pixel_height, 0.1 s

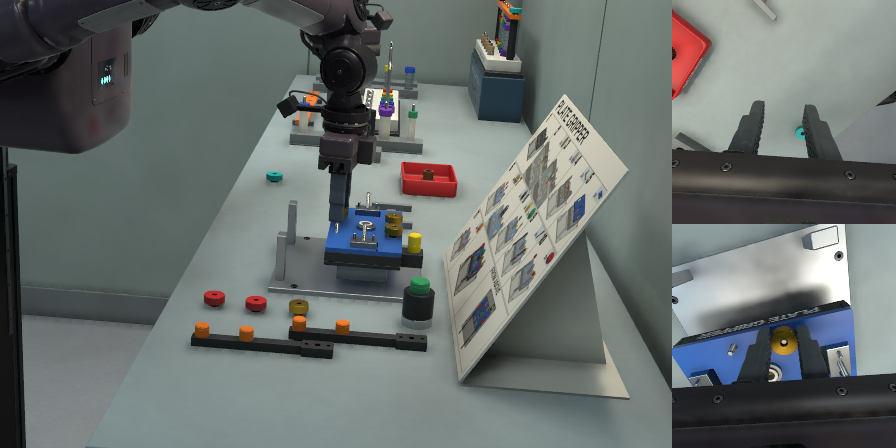R 32 444 1397, 0 100 0, 22 0 98, 24. L 34 343 1728, 0 100 0, -83 0 -56, 36. Base. Camera 525, 2 32 95, 100 -6 0

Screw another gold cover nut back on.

R339209082500555499476 L343097182 B500500500
